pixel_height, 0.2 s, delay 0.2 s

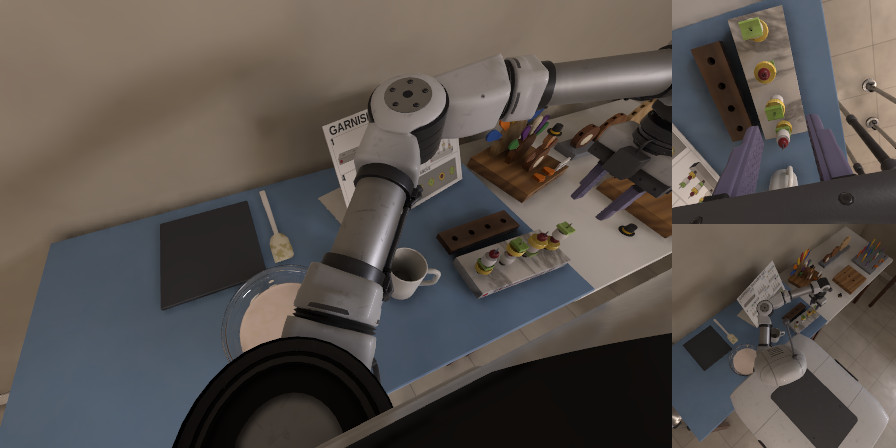R 442 350 320, -1 100 0, 34 0 -94, 40. Base. Head -22 52. Camera 605, 0 79 61, 100 0 0

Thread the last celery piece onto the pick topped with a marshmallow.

done
